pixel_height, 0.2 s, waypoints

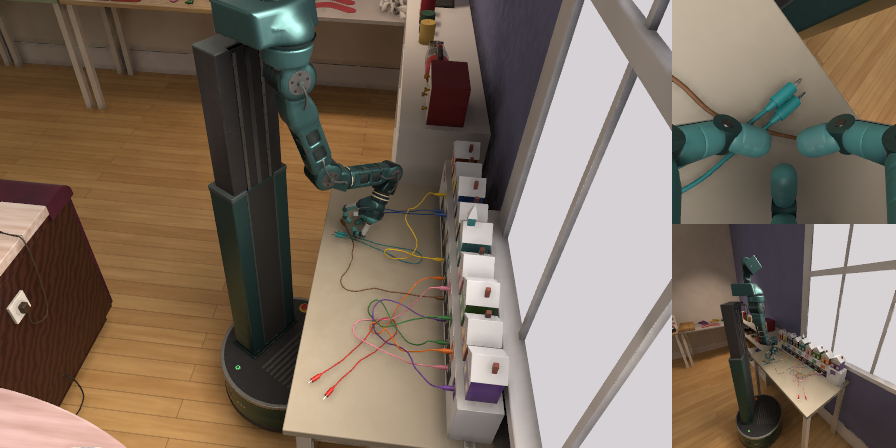R 76 1252 1364, -54 83 18, -13 -28 95, 21, tips 0 -19 137, 16 9 137, -16 9 137. Base. Camera 1309, 1 67 74, 100 -2 0

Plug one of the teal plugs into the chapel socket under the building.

R351225057500500500501t500499500i500500500m500500500 B500500501
